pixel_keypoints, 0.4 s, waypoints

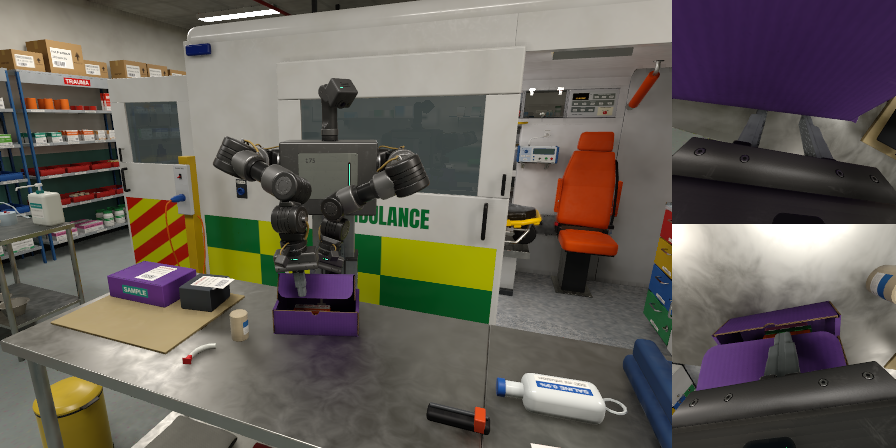R -92 182 1059, 12 93 35, -99 10 9, 0. L -59 209 1242, -27 96 8, -96 -27 -1, 44. Base. Camera 586, -1 -97 -26

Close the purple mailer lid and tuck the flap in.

R458561516470619516463620516 L491543500471593500490601500 B500500500
